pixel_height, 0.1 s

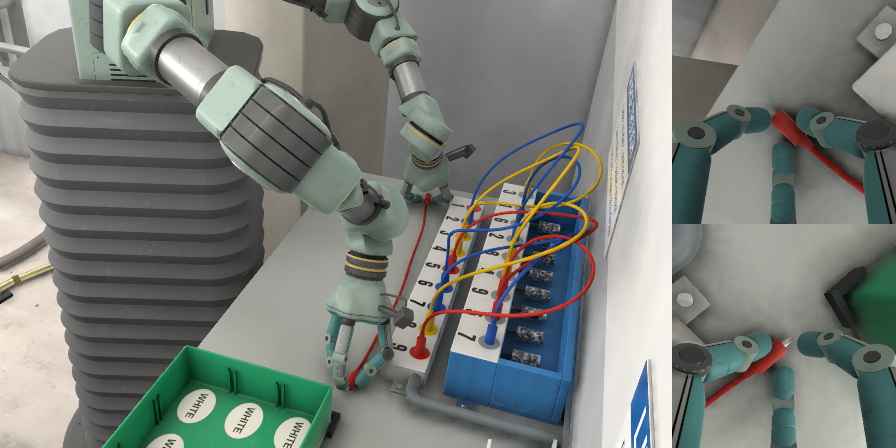R 45 710 748, -12 91 -40, -98 -16 -7, 23, tips 0 -19 146, 17 10 147, -17 10 146. L 222 711 1304, 15 83 53, 77 24 -60, 23, tips 0 19 146, 17 -10 147, -16 -10 146. Base. Camera 730, 2 52 85, 100 -4 0

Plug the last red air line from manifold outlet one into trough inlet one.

R339372018482507512501t500499500i500500500m499501500 L424194018513498500501t500500500i500500500m498500501 B500500500
